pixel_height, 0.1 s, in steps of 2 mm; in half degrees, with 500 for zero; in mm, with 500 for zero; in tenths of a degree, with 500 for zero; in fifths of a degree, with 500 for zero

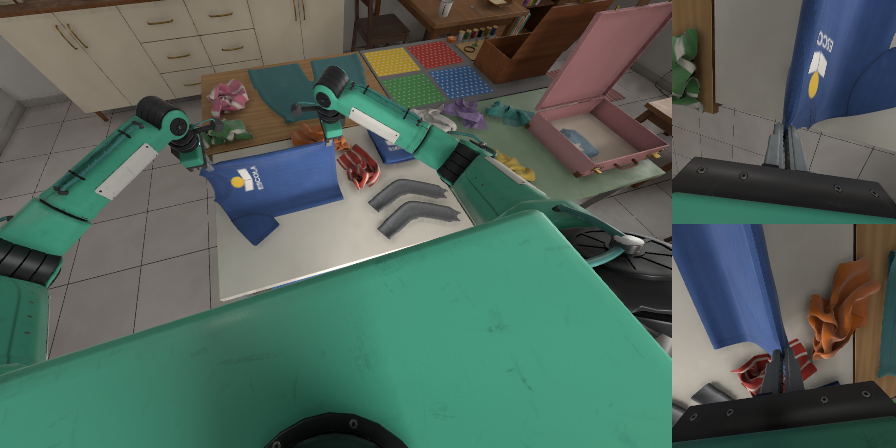R -25 529 590, -7 97 23, -27 -24 93, 4. L -393 529 483, -7 97 23, 27 24 -93, 4. Base. Head -18 62. Camera 1497, 0 88 47, 100 0 0

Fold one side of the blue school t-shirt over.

R327138487501500500502 L207163487500500501496
